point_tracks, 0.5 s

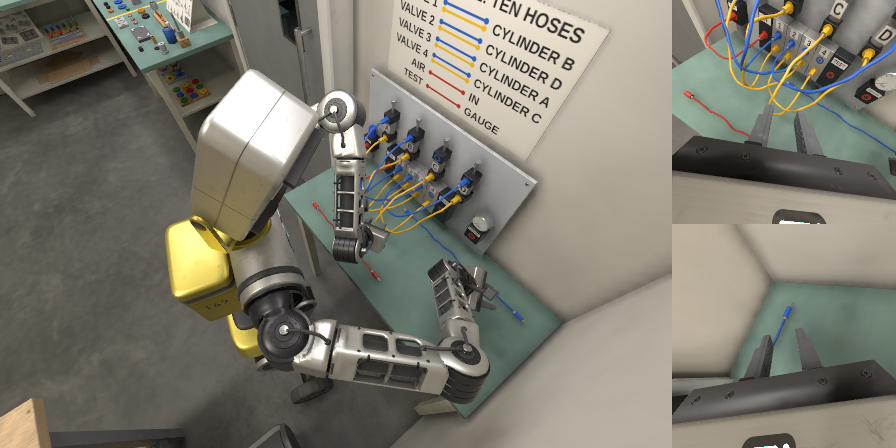R 438 212 887, 80 41 43, -32 91 -27, 32. L 113 0 885, 41 -26 87, 87 39 -29, 31. Base. Camera 986, -5 -53 -84
0: (464.4, 284.4, 0.835)
1: (492.9, 289.4, 0.894)
2: (489.5, 307.6, 0.880)
10: (360.7, 235.9, 0.781)
11: (383.5, 226.6, 0.878)
12: (367.1, 219.5, 0.893)
base: (0.000, 0.000, 0.000)

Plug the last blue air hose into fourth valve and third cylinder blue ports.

0: (503.1, 276.3, 0.836)
1: (530.0, 295.0, 0.880)
2: (524.3, 311.1, 0.859)
10: (377.1, 263.1, 0.836)
11: (393.4, 249.2, 0.938)
12: (377.1, 244.1, 0.950)
